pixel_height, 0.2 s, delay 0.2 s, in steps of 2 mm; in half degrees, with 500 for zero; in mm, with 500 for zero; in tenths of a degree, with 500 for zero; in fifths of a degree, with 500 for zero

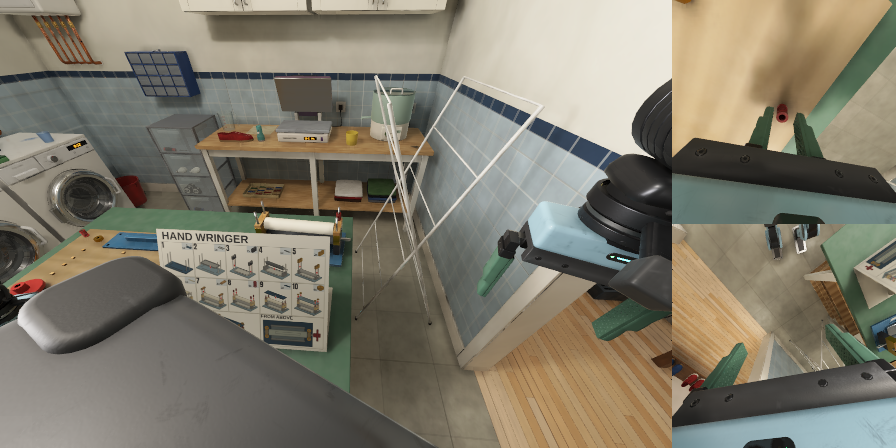R 247 247 144, 0 100 0, -89 0 46, 110. L -706 571 235, 0 100 -2, 20 -2 -98, 29. Base. Head 27 40. Camera 1440, 0 64 77, 100 0 0

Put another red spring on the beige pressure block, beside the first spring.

R540304596 L052344424501500500500 B500500500
